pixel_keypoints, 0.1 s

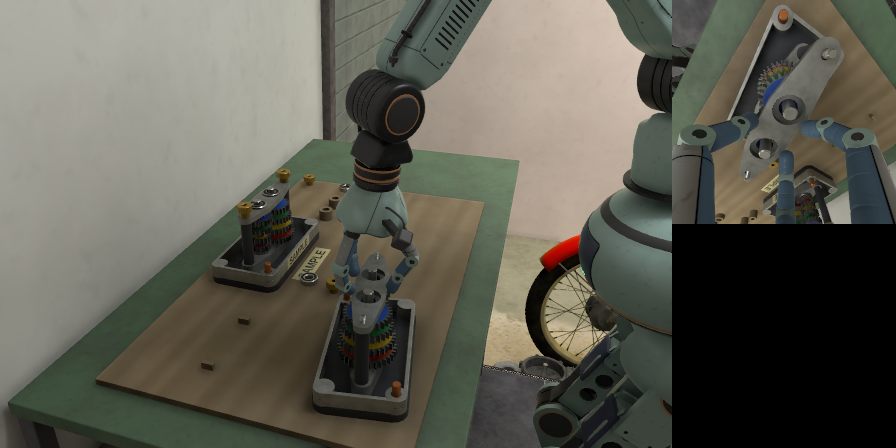R 39 78 829, -8 88 48, -98 -15 11, 47, tips 0 -39 147, 22 16 144, -22 16 145. Base. Camera 1353, -1 -89 -45

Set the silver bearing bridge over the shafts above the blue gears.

R536470502545587503508579501t500515496i500489498m499490498 B500500500
